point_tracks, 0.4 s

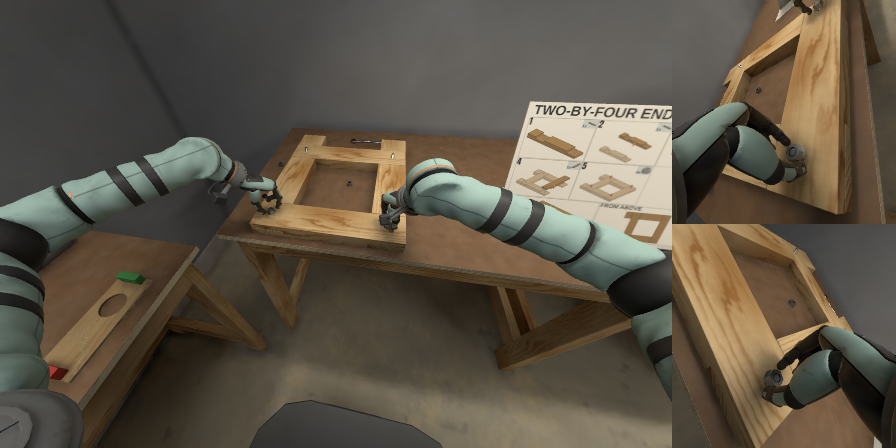R 128 -4 549, 4 68 73, -22 -71 67, 15, tips 12 20 105, 13 58 106, 6 36 61. L -176 -43 600, 3 68 73, -86 39 -33, 15, tips 13 -20 105, 12 -58 105, 6 -37 62. Base. Camera 461, -3 -68 -74
0: (395.1, 181.6, 0.461)
1: (390.1, 226.5, 0.537)
2: (384.8, 216.6, 0.560)
3: (0.012, 0.020, 0.105)
4: (0.013, 0.058, 0.106)
5: (0.006, 0.036, 0.061)
10: (256.6, 168.7, 0.512)
11: (263.2, 209.5, 0.594)
12: (275.6, 204.7, 0.606)
13: (0.013, -0.020, 0.105)
14: (0.012, -0.058, 0.105)
15: (0.006, -0.037, 0.062)
base: (0.000, 0.000, 0.000)

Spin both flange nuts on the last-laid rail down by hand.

0: (395.2, 181.2, 0.462)
1: (394.0, 223.5, 0.544)
2: (380.7, 218.3, 0.557)
5: (0.006, 0.037, 0.062)
10: (256.7, 168.8, 0.512)
11: (267.0, 211.5, 0.589)
12: (272.7, 202.9, 0.611)
